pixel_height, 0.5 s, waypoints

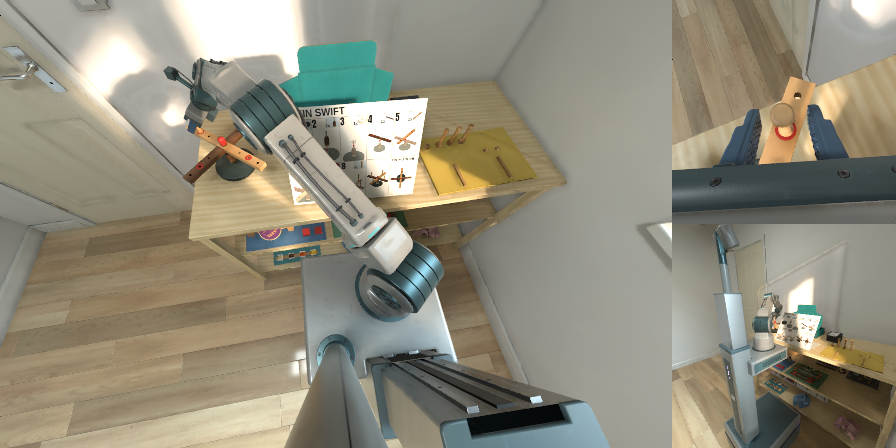R -475 545 622, -65 75 11, 16 -1 99, 42. Base. Head -7 65. Camera 687, 0 91 42, 100 0 0

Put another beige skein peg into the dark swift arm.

R186108199500501500500 B500500500
